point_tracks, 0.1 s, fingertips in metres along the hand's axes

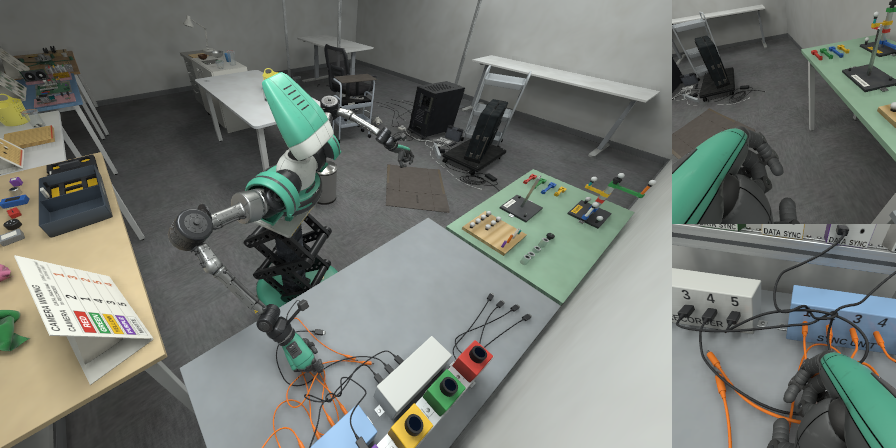R -55 424 891, 42 49 76, 44 62 -65, 8, tips 17 30 106, 18 64 108, 7 43 74, -10 40 66, -21 39 60. L 375 -300 1463, 31 89 34, -73 45 -51, 14, tips 17 -27 107, 17 -68 108, 6 -43 74, -10 -40 66, -21 -39 59. Base. Camera 1748, 2 -74 -68
0: (298.1, 350.7, 0.799)
1: (315.8, 352.2, 0.900)
2: (319.4, 360.4, 0.882)
3 thumb: (0.017, 0.030, 0.106)
4 index: (0.018, 0.064, 0.108)
5 middle: (0.007, 0.043, 0.074)
6 ring: (-0.010, 0.040, 0.066)
7 little: (-0.021, 0.039, 0.060)
10: (401.5, 143.0, 1.423)
11: (404.9, 166.7, 1.455)
12: (408.8, 164.5, 1.472)
13 thumb: (0.017, -0.027, 0.107)
14 index: (0.017, -0.068, 0.108)
15 middle: (0.006, -0.043, 0.074)
16 ring: (-0.010, -0.040, 0.066)
17 little: (-0.021, -0.039, 0.059)
base: (0.000, 0.000, 0.000)

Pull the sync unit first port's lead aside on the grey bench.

0: (300.3, 353.8, 0.810)
1: (317.8, 354.8, 0.910)
2: (321.4, 362.8, 0.892)
3 thumb: (0.017, 0.029, 0.106)
4 index: (0.017, 0.064, 0.107)
10: (401.6, 143.0, 1.423)
11: (404.9, 166.7, 1.455)
12: (408.8, 164.5, 1.472)
